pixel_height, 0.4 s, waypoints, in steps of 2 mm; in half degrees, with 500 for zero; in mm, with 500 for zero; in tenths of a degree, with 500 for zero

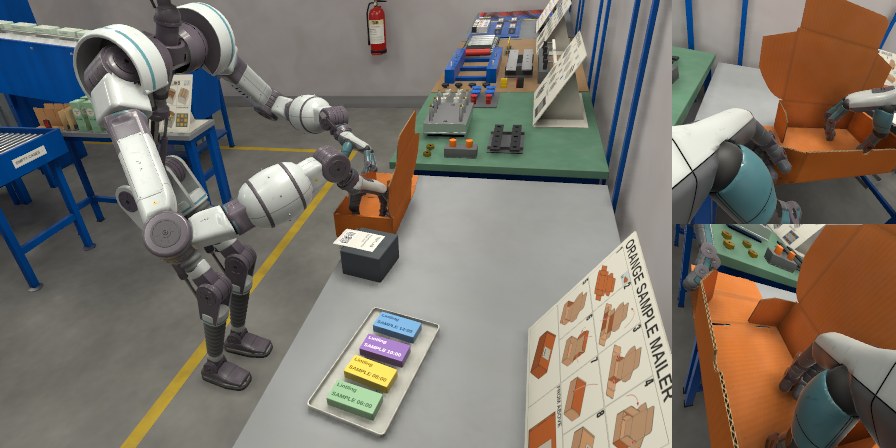R 28 742 1259, 1 100 0, 90 -1 43, 55, tips 21 21 153, 30 96 155, 6 96 154. L -14 712 1501, -22 71 -67, -94 2 33, 37, tips 22 -29 153, 30 -87 154, 6 -86 154. Base. Camera 1565, -5 51 86, 99 10 0

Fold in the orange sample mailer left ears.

R371222405500500500498t502501501i500498500m500501501 L361182426483501507488t500495500i500507500m500506500 B500500500
